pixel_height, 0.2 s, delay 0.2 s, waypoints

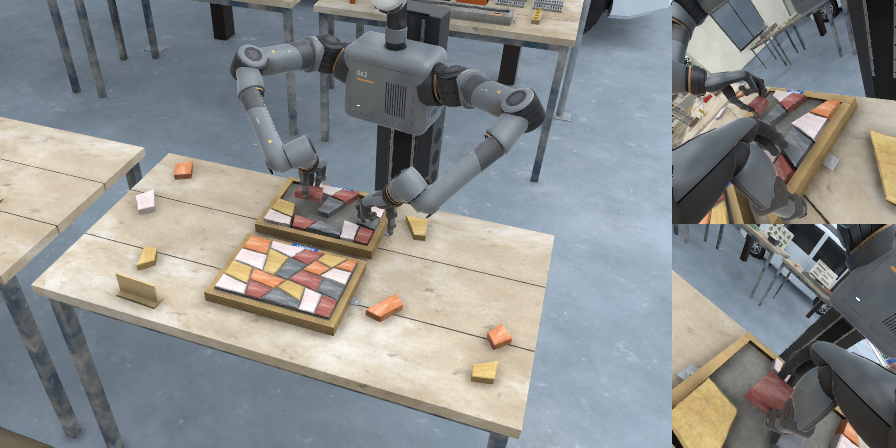R -78 1135 1582, 0 100 0, 31 0 95, 43, tips 17 16 124, 26 76 125, 6 75 125, -13 42 57. L 116 1146 1429, 0 100 0, 74 0 -67, 72, tips 17 -3 124, 28 -91 125, 6 -91 125, -13 -40 66. Base. Camera 1190, 0 63 78, 100 0 0

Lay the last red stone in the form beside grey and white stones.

R334198055500513500486t501517498i499492499m500491498r500499500 L384229044501532499500t500500500i500500500m500500500r500500499 B500500500
